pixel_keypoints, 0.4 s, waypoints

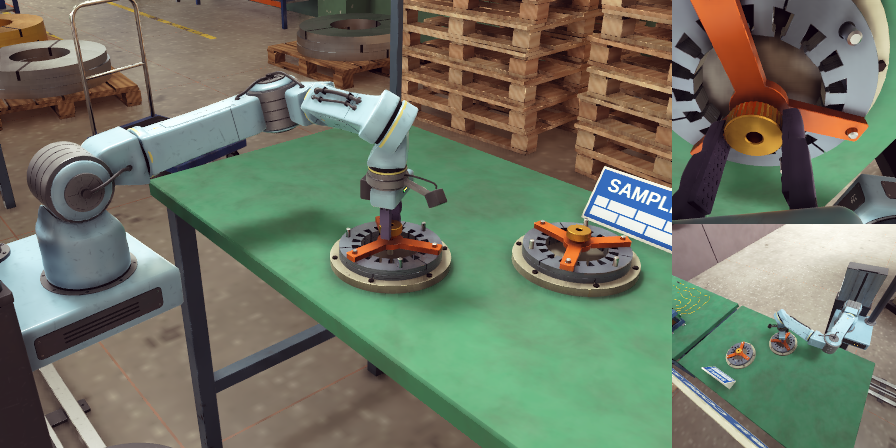R 87 11 1206, 2 89 46, -40 43 -81, 39. Base. Camera 636, -2 -89 -46

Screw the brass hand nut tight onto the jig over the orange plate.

R545408504556498496535512514 B500500500
